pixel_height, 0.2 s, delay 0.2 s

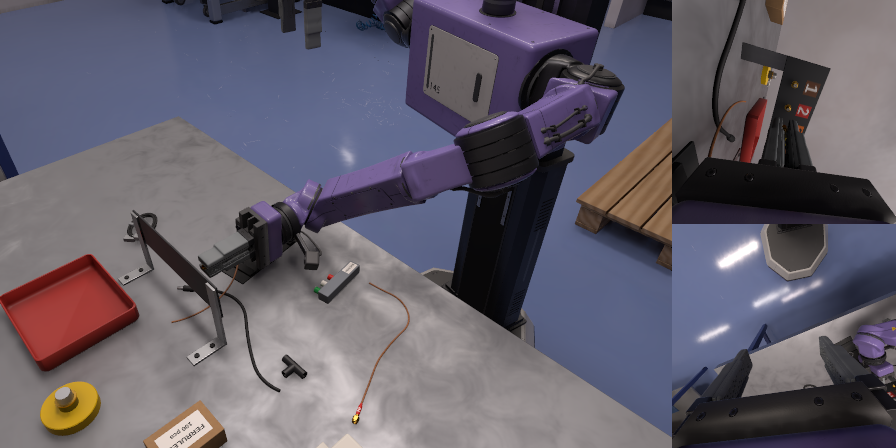R -70 341 1001, 0 100 0, 49 0 -87, 94. L -195 546 581, -73 0 -68, 5 -100 -6, 8. Base. Camera 623, 0 63 78, 100 1 0

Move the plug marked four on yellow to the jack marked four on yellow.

R299032282 L190249078515500514492 B500500500
